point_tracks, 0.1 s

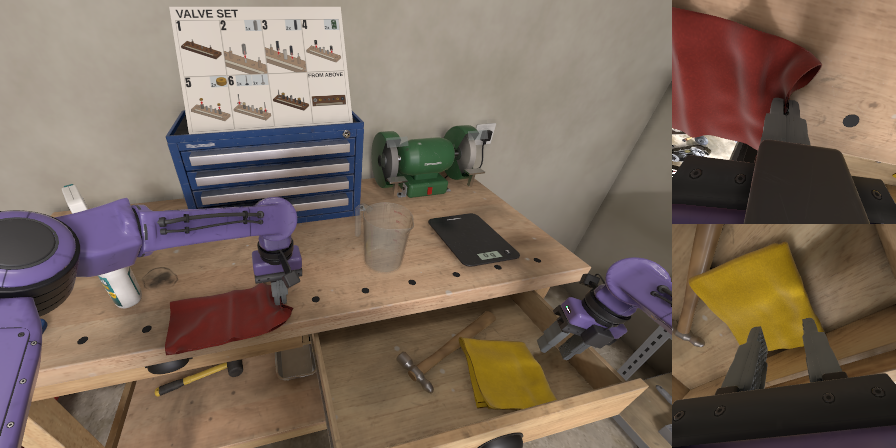R 463 260 657, -24 77 60, 95 32 -2, 38. L -124 161 693, -4 82 57, 96 -12 25, 4. Base. Head 10 35. Camera 1436, 0 -82 -57
0: (596.6, 312.6, 0.586)
1: (541.1, 342.0, 0.658)
2: (567.5, 350.8, 0.657)
10: (275.6, 254.1, 0.625)
11: (284.3, 294.5, 0.696)
12: (273.7, 296.4, 0.690)
base: (0.000, 0.000, 0.000)
head: (0.176, 0.609)

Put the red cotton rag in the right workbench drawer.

0: (596.5, 312.7, 0.586)
1: (541.0, 342.0, 0.658)
2: (567.5, 350.9, 0.657)
10: (273.1, 247.5, 0.615)
11: (282.6, 289.2, 0.686)
12: (271.0, 291.2, 0.679)
